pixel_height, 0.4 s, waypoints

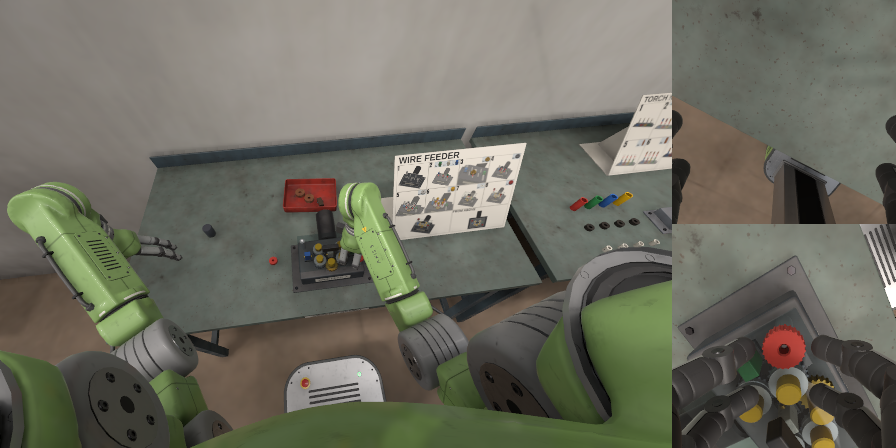R 53 702 336, 1 100 0, -35 0 -94, 36, tips 18 -26 146, 18 26 147, -18 25 147, -18 -26 146. L -472 614 254, 0 100 0, 80 0 61, 126, tips 18 74 147, 18 -74 147, -18 -74 147, -18 74 147. Base. Head -8 58. Camera 830, 0 85 53, 100 0 0

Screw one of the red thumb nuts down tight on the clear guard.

R353256128500432501501t500499500i500500500m500500500r500500500 L144267216 B500500500 E499499
